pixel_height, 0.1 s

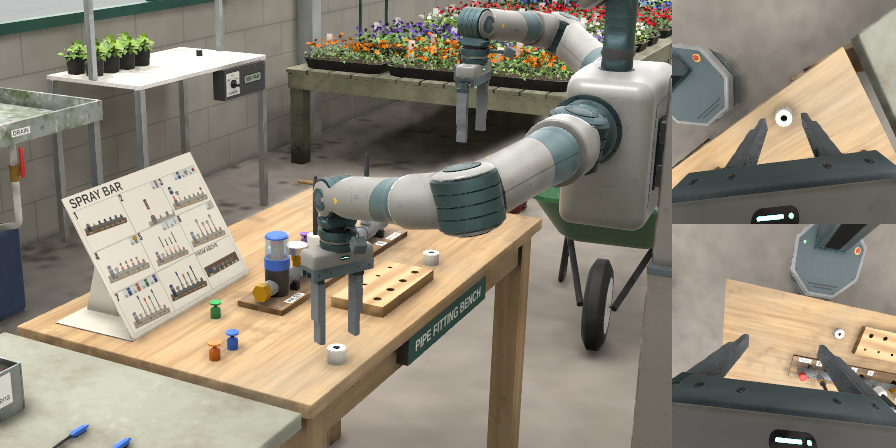R 328 573 2498, 0 100 0, -44 0 -90, 128. L 4 783 1776, 0 100 0, -83 0 -56, 64. Base. Camera 842, 0 31 95, 100 0 0

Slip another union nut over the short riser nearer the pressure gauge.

R470130269500500500500 L336343035 B500500500
